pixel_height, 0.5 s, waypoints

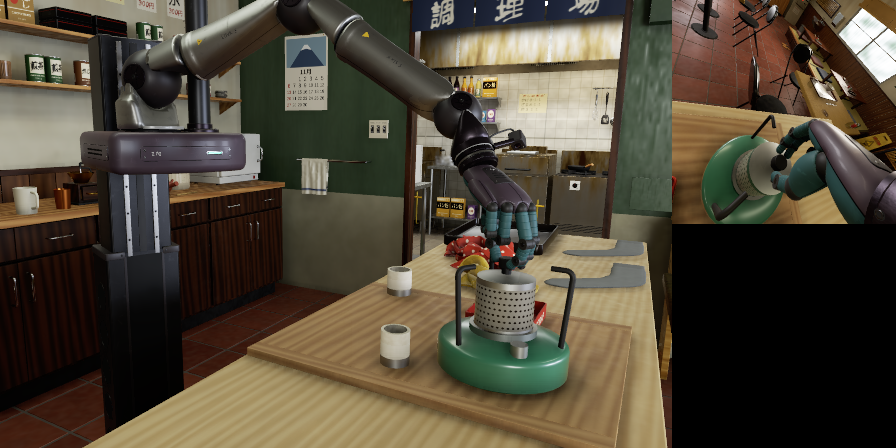R 253 181 759, 0 100 0, 41 0 -91, 27, tips 15 26 124, 24 68 125, 6 68 125, -10 40 66, -21 39 60. Base. Camera 368, 0 17 98, 100 -1 0

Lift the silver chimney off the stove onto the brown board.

R505259183500500500497t500499500i500501500m500491500l500500500
